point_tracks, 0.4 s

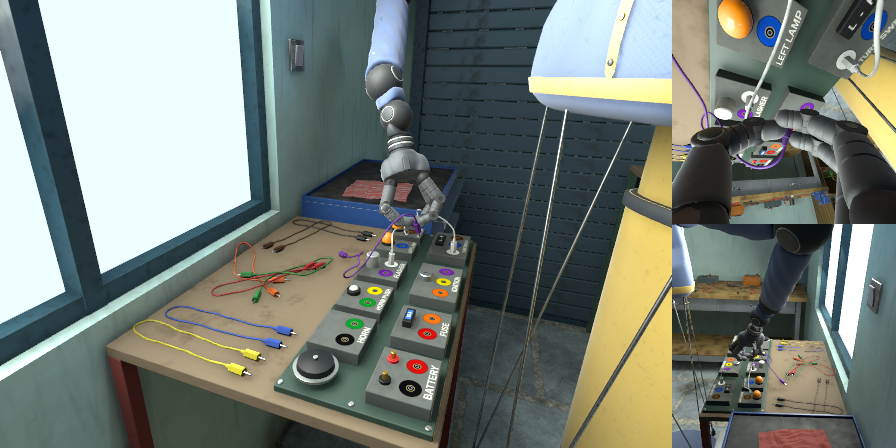R 179 4 917, 14 98 -12, 99 -15 -7, 0, tips 0 -9 159, 15 0 157, -15 18 162. Base. Camera 453, 1 -93 -36
0: (404.9, 174.3, 0.931)
1: (408.8, 225.6, 0.917)
2: (417.5, 224.3, 0.916)
3: (0.000, -0.009, 0.159)
4: (0.015, 0.000, 0.157)
5: (-0.015, 0.018, 0.162)
base: (0.000, 0.000, 0.000)

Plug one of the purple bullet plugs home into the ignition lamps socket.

0: (432.5, 183.5, 0.926)
1: (426.8, 233.1, 0.893)
2: (435.9, 233.7, 0.891)
3: (0.000, 0.010, 0.145)
4: (0.015, -0.011, 0.149)
5: (-0.015, -0.007, 0.147)
